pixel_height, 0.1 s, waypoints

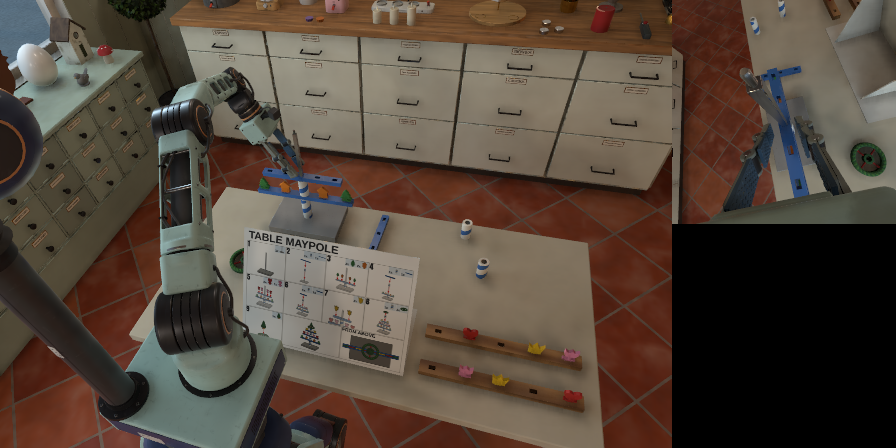R -185 842 1037, 49 86 -16, -29 -1 -96, 40. Base. Camera 1065, -6 72 69, 100 8 0

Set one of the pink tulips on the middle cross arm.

R289160239501500499500 B500501500
